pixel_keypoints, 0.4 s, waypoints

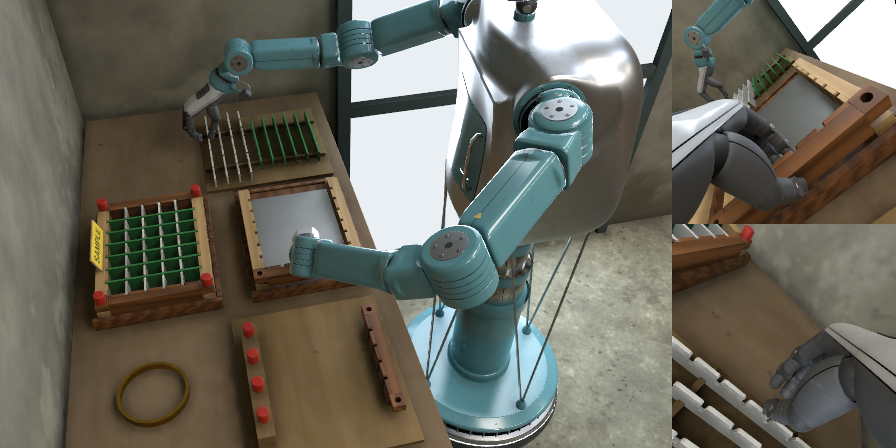R -324 -218 1677, 0 73 69, -97 16 -16, 12, tips 15 33 124, 21 60 125, 4 60 125. L -51 85 1364, -1 59 81, 22 79 -57, 19, tips 16 -30 124, 22 -64 125, 4 -64 125. Base. Camera 1065, 0 -73 -69

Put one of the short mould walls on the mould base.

R362305500376366500361368500t500499500i500500500m500500500 L475511510476571512473556505t500484495i499511496m500506498 B500500500
